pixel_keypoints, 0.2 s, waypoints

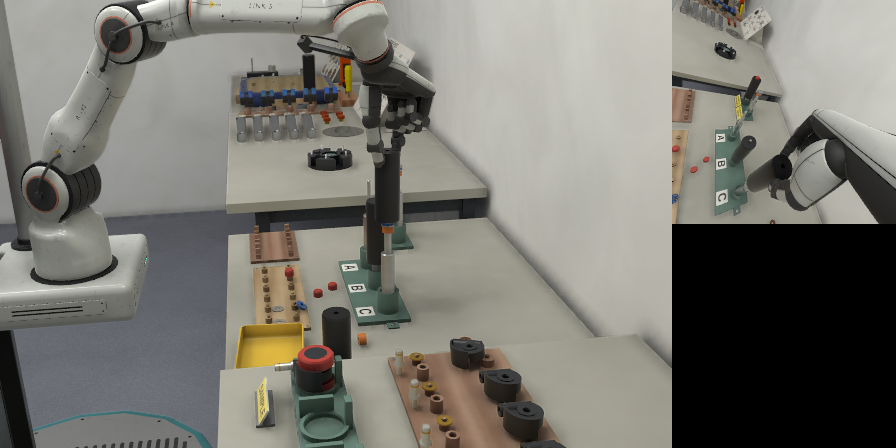R 95 -132 1397, 2 94 35, 56 -30 77, 24, tips 21 35 176, 22 96 178, 9 64 89, -14 61 79, -31 60 72. Base. Camera 701, -3 -94 -35

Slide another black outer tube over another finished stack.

R551324509546422513554416505t503524493i503475493m500500500r500500500l501499500
